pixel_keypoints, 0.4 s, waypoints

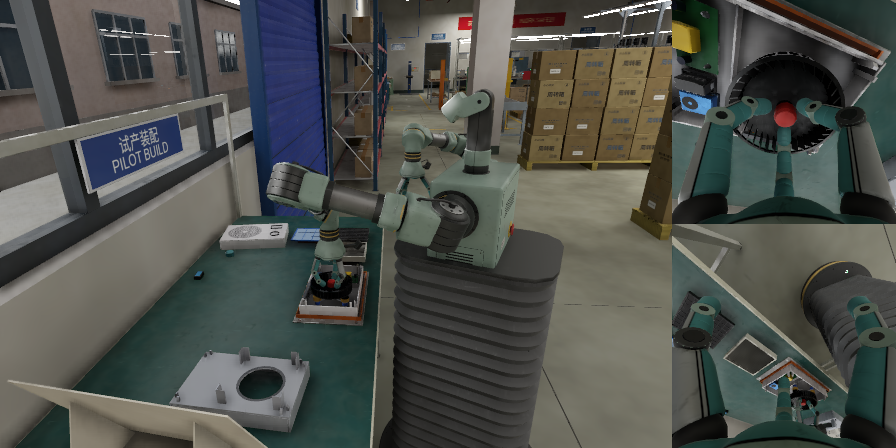R 286 -95 1594, 3 93 36, 16 35 -92, 142, tips 0 -82 147, 71 41 146, -71 41 146. L -15 181 1318, 3 93 36, 67 25 -70, 34, tips 0 25 147, 22 -12 146, -22 -12 146. Base. Camera 1545, -3 -93 -36

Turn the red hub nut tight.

R575416500t500500500i500500500m500500500 L493532500501582517488585483t500500500i500500500m500500500 B500500500
